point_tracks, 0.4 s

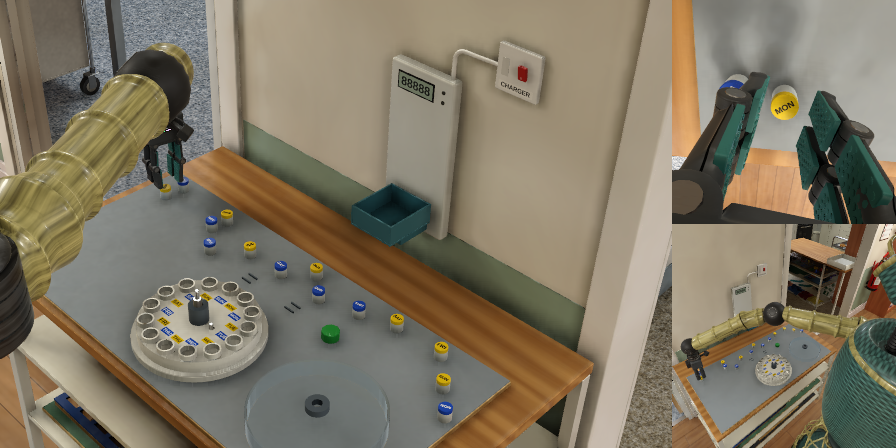R -359 -107 2152, -2 82 58, -81 32 -49, 34. Base. Camera 1243, 2 -81 -58
0: (159.8, 122.3, 2.083)
1: (175.6, 168.3, 2.165)
2: (152.4, 176.0, 2.139)
base: (0.000, 0.000, 0.000)

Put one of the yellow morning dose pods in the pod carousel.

0: (160.0, 132.2, 2.099)
1: (175.8, 177.7, 2.181)
2: (152.5, 185.2, 2.155)
